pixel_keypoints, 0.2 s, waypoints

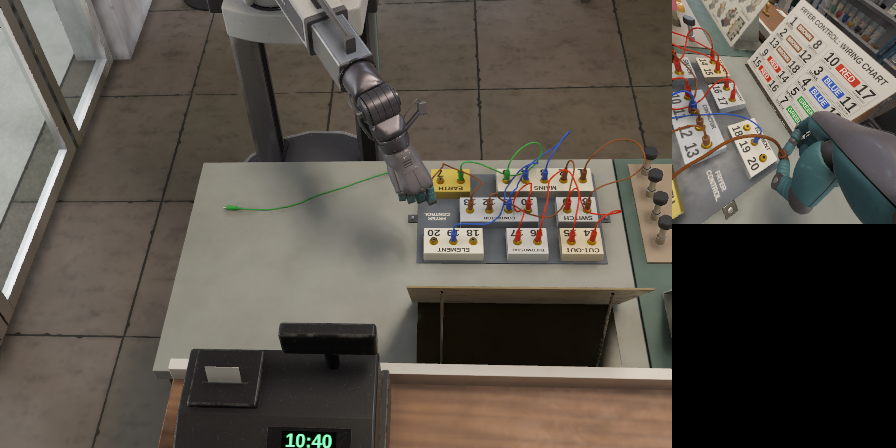R 178 -59 1785, 16 50 85, 44 74 -52, 0, tips 18 39 103, 20 60 104, 7 33 70, -8 29 64, -17 31 56. Base. Camera 1484, -9 -64 -76

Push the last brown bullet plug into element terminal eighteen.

R587421495594455498601467496t502511494i501490494m500500500r500499499l500500501 B500500500
